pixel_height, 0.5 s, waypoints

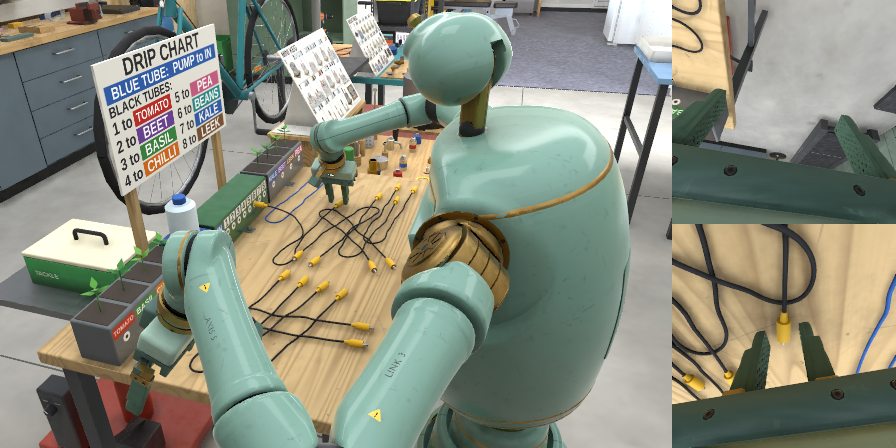R -5 665 1323, 10 95 29, -95 0 33, 31. L -242 526 540, -40 90 14, -31 1 -95, 110. Base. Camera 692, -1 49 87, 100 2 0

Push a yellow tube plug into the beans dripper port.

R338201014500500500469 L162370166 B500500500
